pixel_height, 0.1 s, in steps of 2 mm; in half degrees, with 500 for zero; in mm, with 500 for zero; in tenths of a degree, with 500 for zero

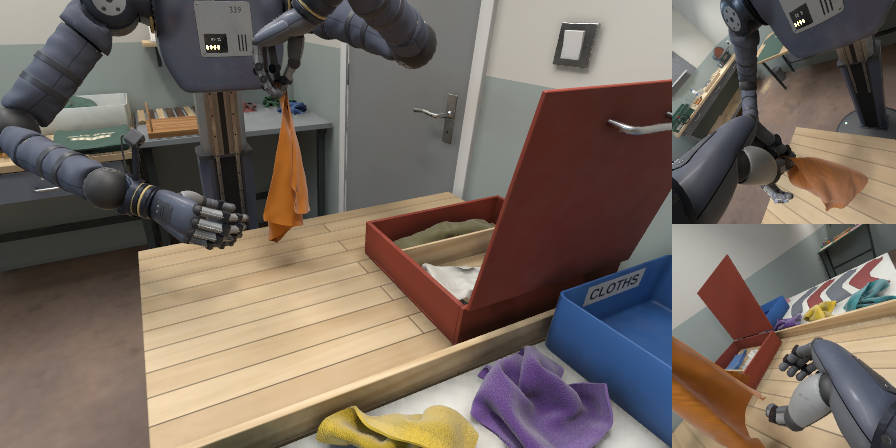R -183 333 677, 80 34 49, 52 0 -85, 48, tips 15 15 124, 21 79 125, 4 78 125, -12 79 122, -28 81 109. L -97 127 764, -5 100 2, 93 6 -35, 0, tips 16 -47 123, 23 -54 127, 4 -46 125, -12 -47 121, -28 -49 109. Base. Camera 1304, 0 46 89, 100 -1 0

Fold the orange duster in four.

R248211485502505498499t500500500i500500500m500501499r500500500 L280088589500500500500t504469482i497525488m502509495r500500500l500500500 B500500500
